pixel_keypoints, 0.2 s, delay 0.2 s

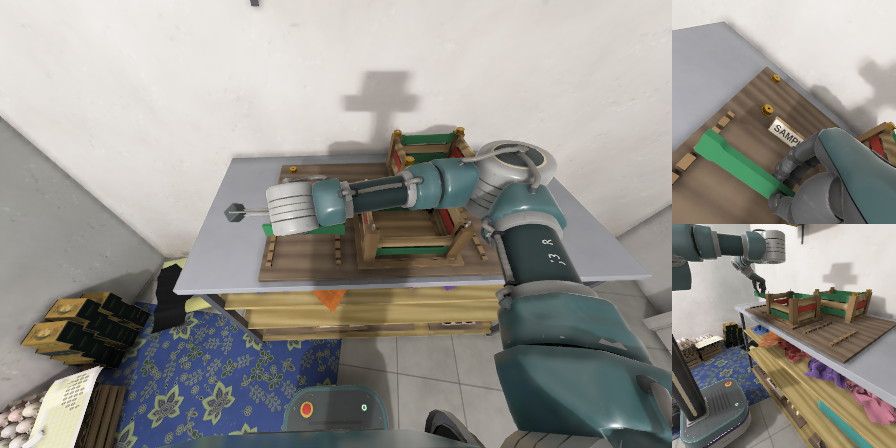R -79 8 555, 2 59 81, -3 -81 59, 3, tips 15 38 124, 24 56 125, 7 56 125, -10 40 59, -21 40 53. Base. Camera 1363, -2 -63 -77

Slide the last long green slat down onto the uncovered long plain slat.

R488409356491478386492470380t502514495i499493498m499492496r500501499l500501497 B500500500
